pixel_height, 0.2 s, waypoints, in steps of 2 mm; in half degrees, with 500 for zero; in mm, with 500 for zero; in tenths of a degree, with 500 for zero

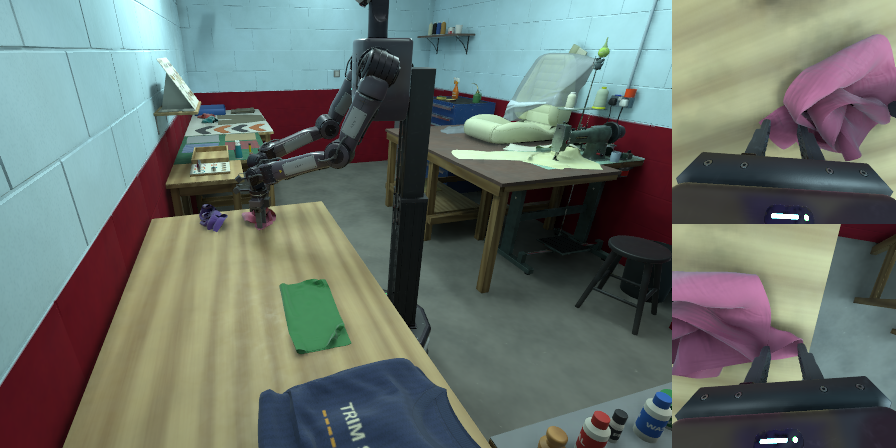R -339 646 1571, 1 100 -2, -48 2 87, 38. L -307 647 1398, 1 100 2, 14 -3 99, 38. Base. Camera 1463, 0 42 91, 100 0 0

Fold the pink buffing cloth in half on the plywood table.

R261206408 L261223407500500500500 B500500500
